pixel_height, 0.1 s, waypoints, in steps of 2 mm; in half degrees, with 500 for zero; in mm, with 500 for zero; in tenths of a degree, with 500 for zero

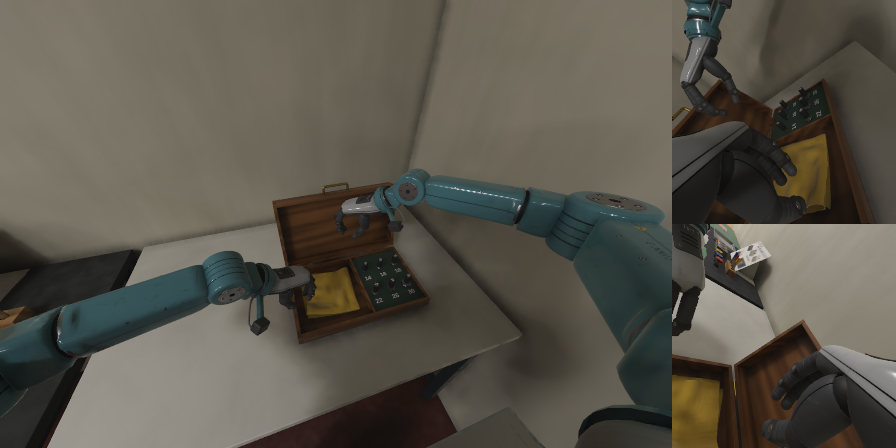R 38 423 470, -15 98 9, -89 -17 42, 22, tips 15 28 124, 23 65 125, 6 65 125. L -88 497 303, 5 100 6, -72 8 -69, 23, tips 15 -28 124, 24 -66 126, 6 -66 125. Base. Camera 1439, 0 64 77, 100 0 0

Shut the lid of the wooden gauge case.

R347199545500549504499t500500500i500500500m500500500 L268305475500474498500t500501500i500499500m500499500 B500500500
